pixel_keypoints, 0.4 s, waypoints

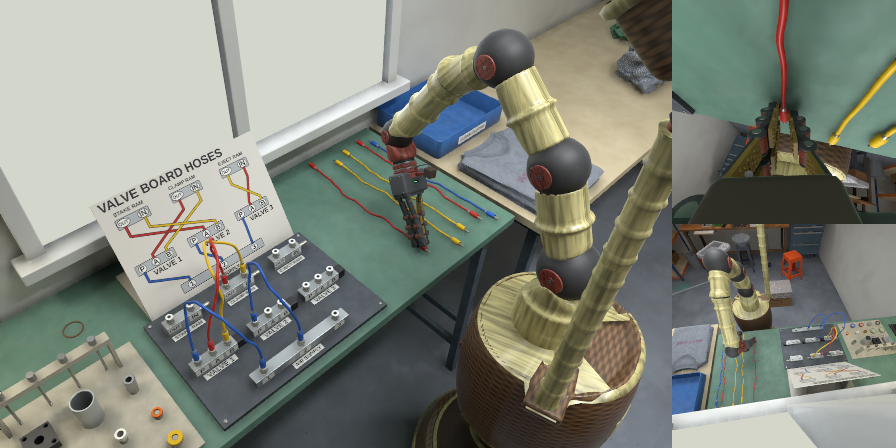R 222 38 1441, 23 97 9, 73 -23 64, 12. Base. Camera 1049, -1 -72 -69

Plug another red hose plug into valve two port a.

R582423430585497436588494434 B500500500
